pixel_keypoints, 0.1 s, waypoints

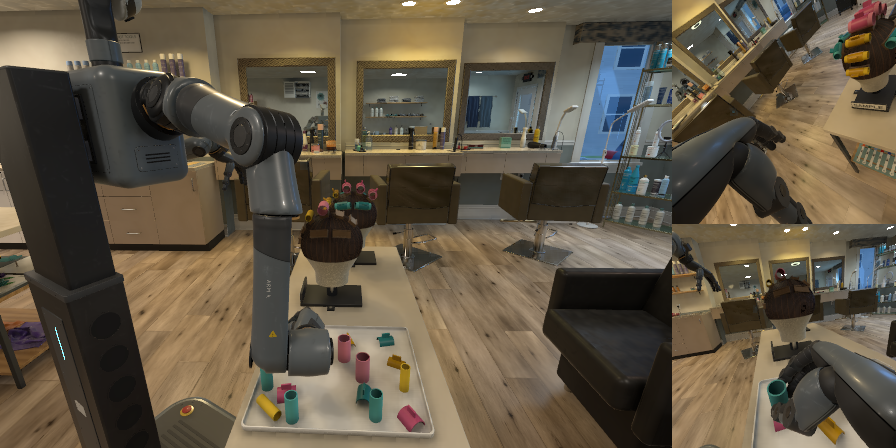R -113 252 745, -57 50 65, 49 -44 76, 17, tips 15 29 123, 25 63 125, 6 61 125, -13 40 63. L -393 -156 1278, 1 95 30, -51 26 -82, 96, tips 17 13 122, 29 -106 123, 6 -107 125, -18 -107 121. Base. Camera 568, -1 -95 -30

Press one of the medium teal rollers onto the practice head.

R460616498446645532452633513t506536484i498479492m500479489r500500497 L397394500 B500500500
